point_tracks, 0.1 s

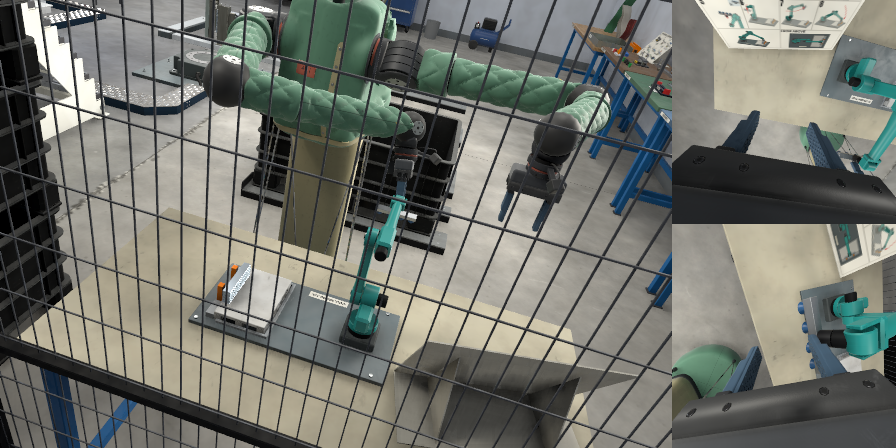R 178 -60 1408, -11 98 15, -19 13 -97, 66. L 409 -8 1121, -18 83 53, -95 -29 13, 66. Base. Camera 929, 17 -83 -54
0: (404.4, 158.9, 1.390)
1: (399.5, 200.4, 1.450)
2: (397.5, 203.1, 1.366)
10: (539.3, 171.8, 1.057)
11: (499.1, 213.8, 1.126)
12: (537.5, 224.8, 1.115)
base: (0.000, 0.000, 0.000)

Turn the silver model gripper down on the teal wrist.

0: (407.0, 152.5, 1.387)
1: (402.9, 194.4, 1.447)
2: (397.4, 196.3, 1.366)
10: (539.2, 172.0, 1.056)
11: (499.0, 214.0, 1.126)
12: (537.4, 225.0, 1.115)
base: (0.000, 0.000, -0.001)
